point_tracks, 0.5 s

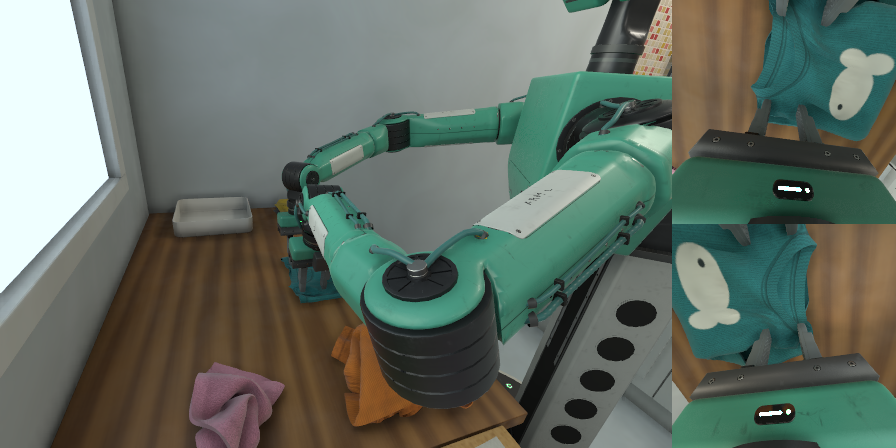R -88 89 820, -3 96 28, -94 7 -33, 40. L -51 134 716, -13 83 54, 94 -7 33, 38. Base. Camera 1227, 8 -91 -41
0: (300.3, 212.3, 0.787)
1: (311.7, 256.4, 0.830)
2: (289.0, 258.9, 0.810)
10: (317.2, 240.1, 0.651)
11: (324.4, 281.4, 0.726)
12: (299.4, 284.9, 0.706)
base: (0.000, 0.000, 0.000)

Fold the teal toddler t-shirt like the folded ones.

0: (300.2, 213.0, 0.787)
1: (311.7, 257.0, 0.831)
2: (289.0, 259.6, 0.811)
10: (317.0, 241.0, 0.651)
11: (324.8, 282.0, 0.727)
12: (298.6, 285.8, 0.706)
